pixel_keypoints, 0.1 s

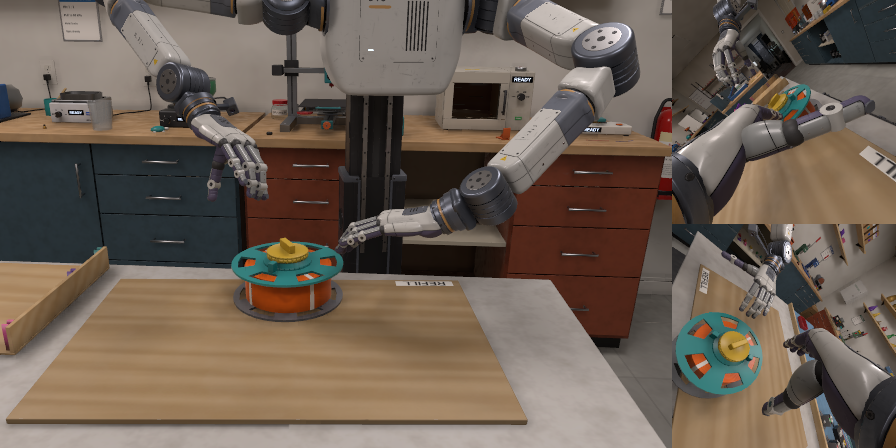R -169 -52 972, 2 100 2, 84 -1 -54, 95, tips 15 -9 124, 21 102 126, 4 101 125, -12 102 122, -27 101 104. L 77 69 994, -37 84 39, 89 44 -10, 86, tips 120 -12 55, 22 -110 123, 2 -116 121, -14 -120 116, -34 -118 92. Base. Camera 1280, 1 -94 -33

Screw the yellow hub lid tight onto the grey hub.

R393343501372451498416446495t500500500i499500500m500500500r500500500l500500500 L578467497t500500500i500500500m500500500r500501500 B500500500
